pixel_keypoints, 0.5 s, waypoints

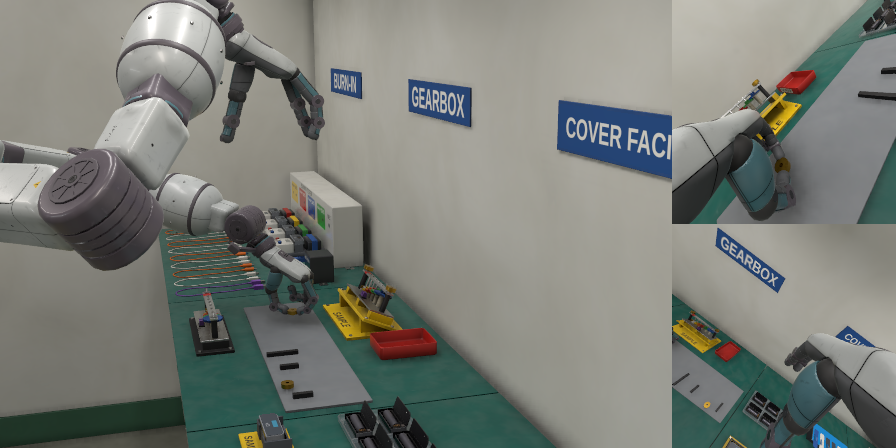R -111 -157 1408, 2 97 22, 94 -10 32, 119, tips 21 -14 152, 30 130 154, 6 130 155. L -103 221 2065, 6 98 19, -97 1 24, 8, tips 24 -36 133, 27 -76 135, 8 -53 85. Base. Camera 691, -2 -98 -22

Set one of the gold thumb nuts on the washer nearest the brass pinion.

R430250500 L419531499418602499426603500t500494498i501506498m500499496 B500500500
